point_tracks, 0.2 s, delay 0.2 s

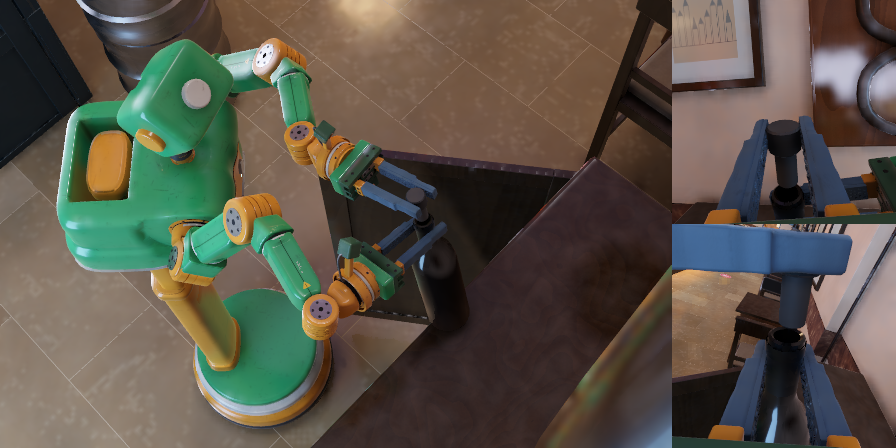R 143 1 1366, 72 -58 38, 68 50 -54, 27. L 121 -33 1289, 75 41 -52, -61 73 -31, 27. Camera 2712, -8 -41 -91
0: (373.1, 270.8, 1.320)
1: (417.8, 215.8, 1.378)
2: (440.5, 231.2, 1.353)
10: (355.6, 168.3, 1.351)
11: (409.9, 211.6, 1.281)
12: (429.1, 187.8, 1.296)

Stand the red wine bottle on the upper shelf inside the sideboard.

0: (373.7, 269.9, 1.321)
1: (424.7, 219.4, 1.372)
2: (434.4, 226.0, 1.361)
10: (366.9, 158.8, 1.362)
11: (414.9, 204.7, 1.291)
12: (425.2, 196.0, 1.295)
